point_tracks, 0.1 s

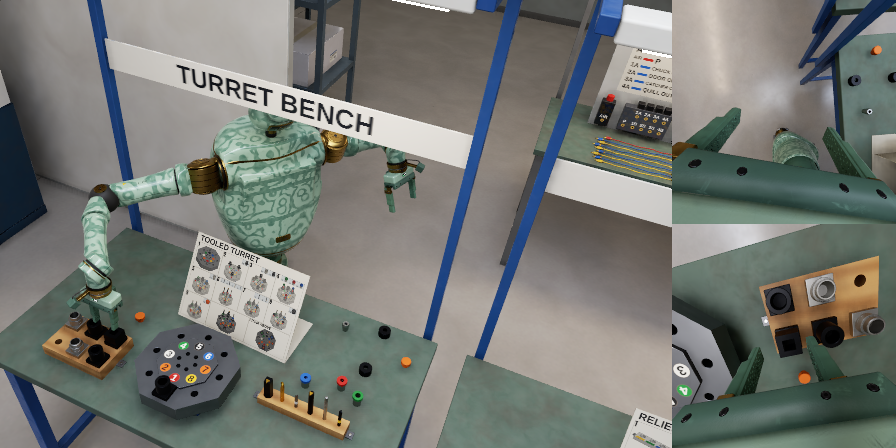R -690 292 1723, -10 82 57, -91 -31 27, 58. L 233 -78 2010, 18 88 44, -67 44 -60, 110. Base. Camera 1511, 7 -78 -63
0: (99.3, 290.6, 1.654)
1: (115.0, 325.2, 1.712)
2: (94.1, 316.0, 1.733)
10: (397.1, 169.1, 1.958)
11: (390.3, 208.6, 1.971)
12: (412.7, 193.2, 2.049)
base: (0.000, 0.000, 0.000)

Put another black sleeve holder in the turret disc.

0: (88.1, 285.1, 1.682)
1: (105.2, 318.0, 1.744)
2: (84.8, 309.0, 1.765)
